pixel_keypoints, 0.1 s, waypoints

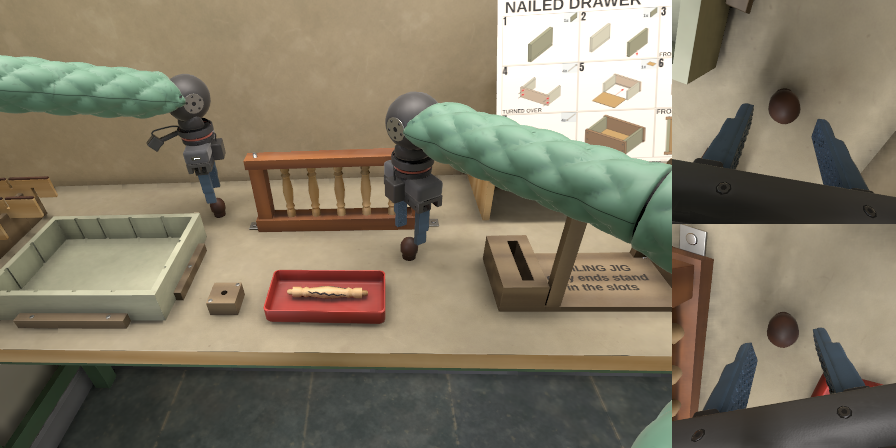R 136 8 806, 7 81 59, 43 51 -75, 52. L -272 -75 972, 7 80 59, -9 -58 81, 54. Camera 1360, -7 -80 -59

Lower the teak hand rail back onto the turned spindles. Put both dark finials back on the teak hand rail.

R574430512562499511583530511 L365382510381442509376469509
